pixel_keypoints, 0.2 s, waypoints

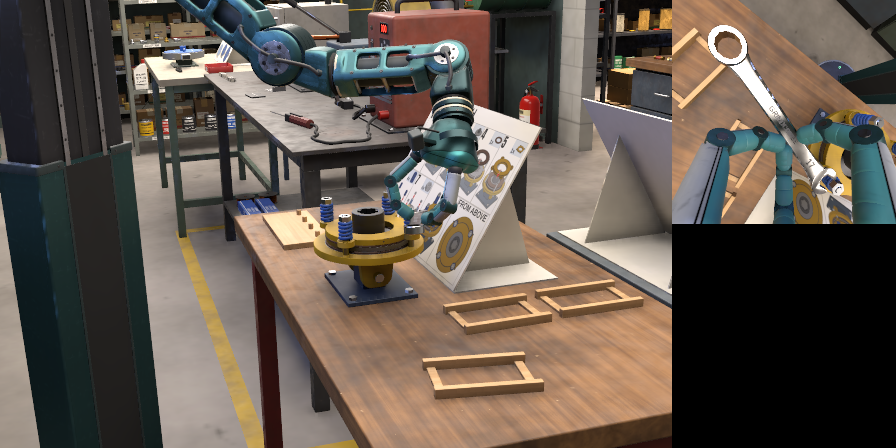R 128 1 1264, -29 94 17, -35 -27 90, 9, tips 0 -8 135, 21 12 137, -6 3 136. Base. Camera 529, -4 -96 -29

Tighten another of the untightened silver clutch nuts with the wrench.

R610382505588499508581494501t500503499i494497496m506497496
